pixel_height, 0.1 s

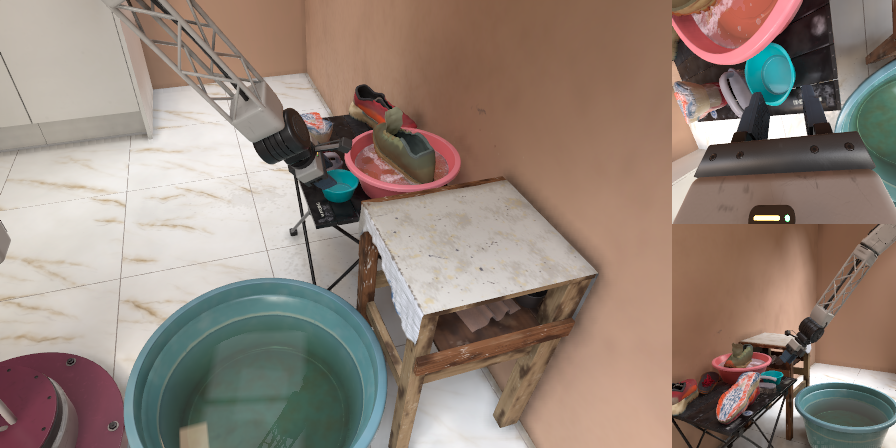R -20 635 928, 47 78 42, 18 37 -91, 42. Camera 746, 0 65 76, 100 -1 0

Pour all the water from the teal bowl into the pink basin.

R327175104500500500496
